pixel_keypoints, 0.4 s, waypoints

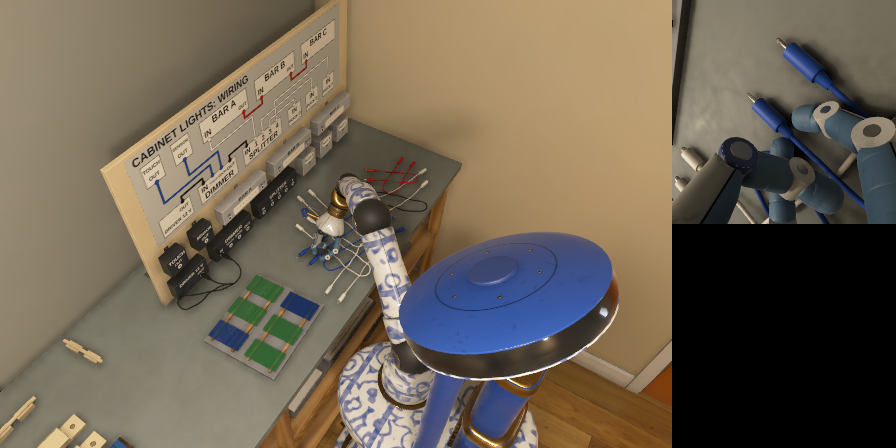R -59 98 1692, -39 86 34, 56 -7 83, 24, tips 0 28 102, 15 7 146, -15 7 146. Base. Camera 1360, 0 -65 -76

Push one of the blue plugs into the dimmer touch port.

R495497501475546499485544503t500500500i500508504m498507504 B500500500
